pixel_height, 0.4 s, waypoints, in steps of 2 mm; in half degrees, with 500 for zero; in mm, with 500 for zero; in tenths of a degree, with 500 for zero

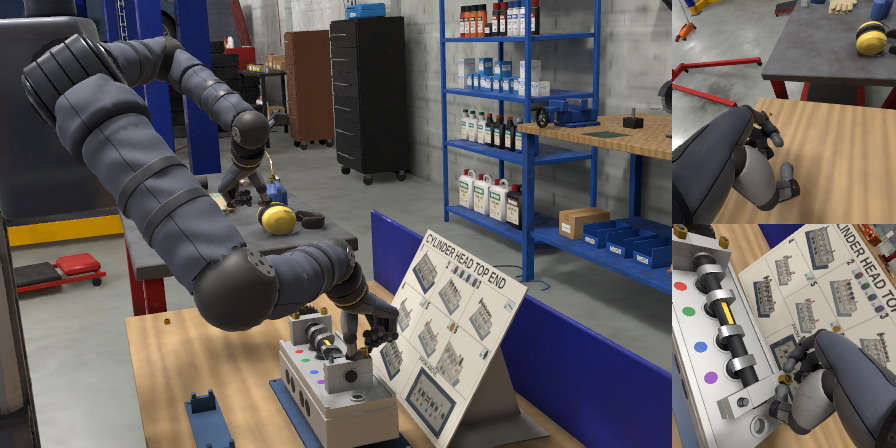R 20 528 1232, 0 100 -2, 56 2 83, 8, tips 18 31 106, 18 63 108, 7 44 74, -10 40 66, -22 39 60. L -189 358 1667, 30 92 25, 78 -8 -62, 12, tips 17 -28 106, 17 -66 108, 6 -44 74, -10 -40 66, -21 -39 59. Base. Camera 1452, -1 23 97, 100 5 0

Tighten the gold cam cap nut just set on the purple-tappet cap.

R364357462502427501499t500499500i500500500m500500500r500500500l500500500 L256207547500500500501t500501500i500499500m500500500r500500500l500500499 B500500500
